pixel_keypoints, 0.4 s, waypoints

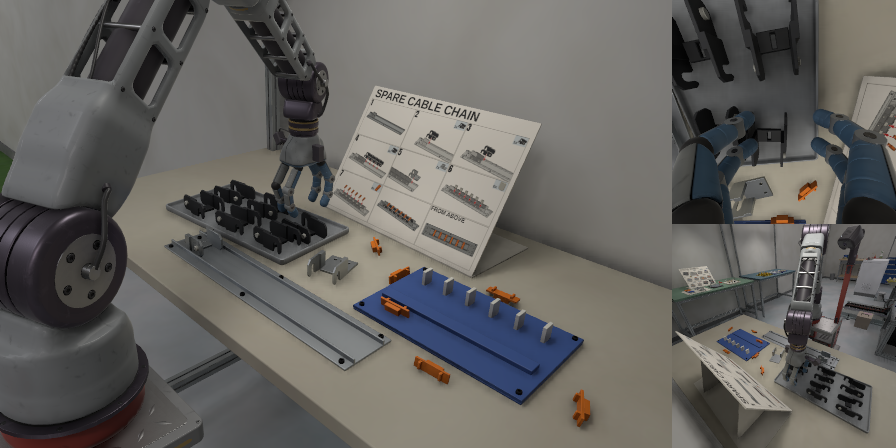R -68 -44 1143, -3 91 42, 71 -28 64, 64, tips 18 -40 147, 18 40 147, -18 40 147, -18 -40 147. Base. Camera 1341, 3 -91 -42

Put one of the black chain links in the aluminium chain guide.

R473388486462476496482467478t500517500i500483500m500483500r500517500 B500500500
